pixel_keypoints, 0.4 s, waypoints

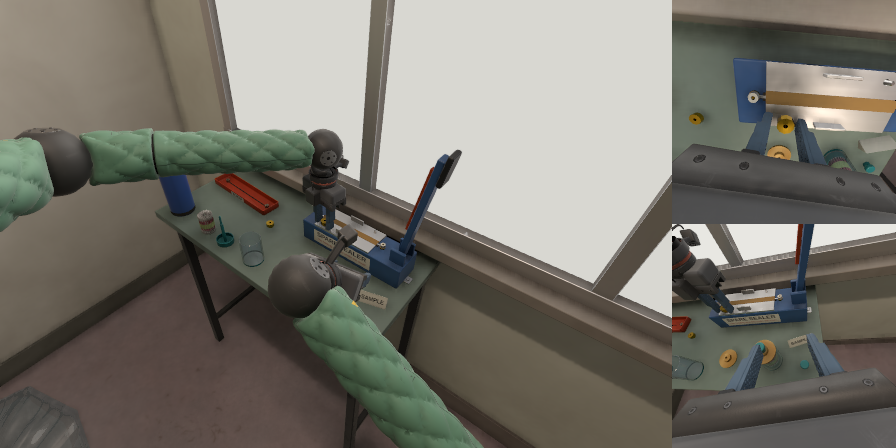R 25 92 707, 36 3 93, 88 32 -35, 62. L -30 -8 951, -1 76 65, 68 48 -55, 33. Camera 1408, 1 -76 -65

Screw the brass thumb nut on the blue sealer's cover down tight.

R487580500 L487436498498493516478494482
